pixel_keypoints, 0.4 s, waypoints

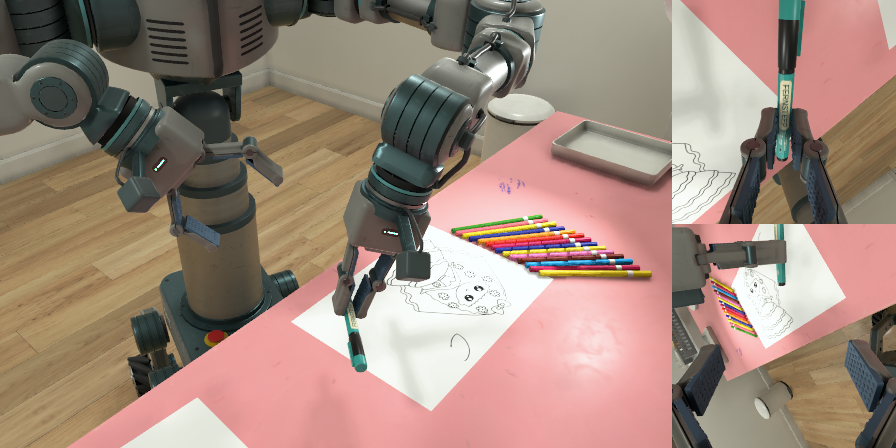R -95 -13 653, 72 54 45, -69 65 32, 96. L 17 83 656, -30 81 50, -95 -18 -26, 11. Base. Camera 1256, -1 -84 -55

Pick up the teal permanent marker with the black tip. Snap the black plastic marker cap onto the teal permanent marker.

R317382501445426502377530502 L514579448504713467523711458 B500500500
